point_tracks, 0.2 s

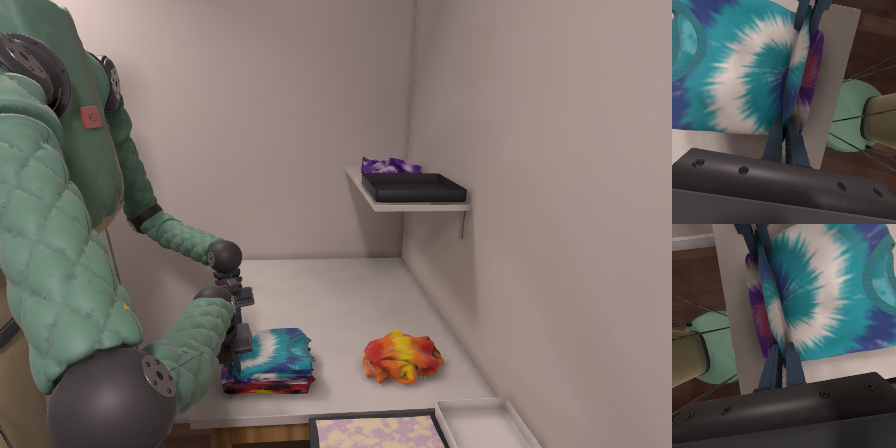R -236 331 1110, 7 77 63, 98 -16 10, 7. L -257 291 1247, 17 98 -8, -98 16 -10, 6. Base. Camera 1472, 2 -96 -27
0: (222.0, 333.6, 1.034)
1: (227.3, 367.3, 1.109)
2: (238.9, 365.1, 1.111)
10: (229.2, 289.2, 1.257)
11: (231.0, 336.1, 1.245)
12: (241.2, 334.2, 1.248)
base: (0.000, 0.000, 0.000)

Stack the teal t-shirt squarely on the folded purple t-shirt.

0: (221.7, 334.0, 1.035)
1: (228.3, 367.4, 1.109)
2: (237.0, 365.8, 1.111)
10: (229.1, 289.3, 1.257)
11: (232.0, 336.0, 1.246)
12: (239.7, 334.6, 1.248)
